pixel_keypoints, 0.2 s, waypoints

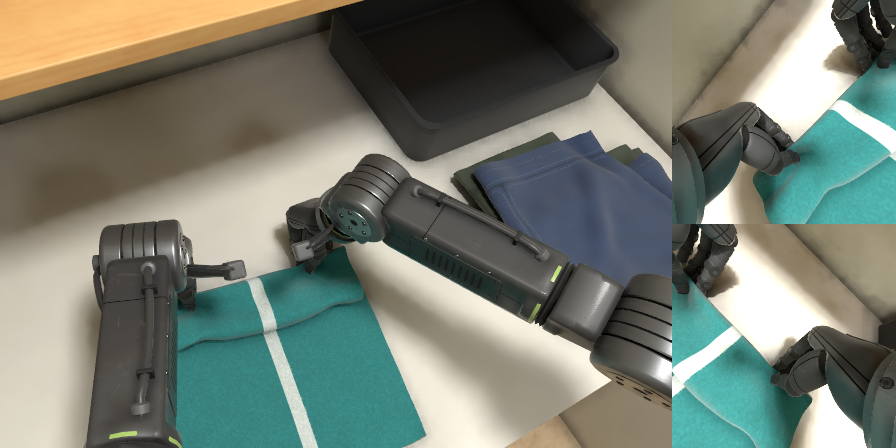R -39 47 818, -7 73 68, -54 -61 58, 0, tips 13 28 104, 18 42 105, 3 41 105, -11 39 102, -23 40 92. L -181 85 774, 1 70 72, 22 70 -68, 3, tips 14 -24 104, 18 -40 105, 3 -40 104, -10 -39 103, -24 -40 92. Base. Camera 737, 13 -53 -84

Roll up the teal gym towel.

R482448471475554485468541480t506539475i497476486m502487493r500500500l500500500 L331507466351608483350590478t505458476i497523486m502513493r500501500l500499500 B500500500
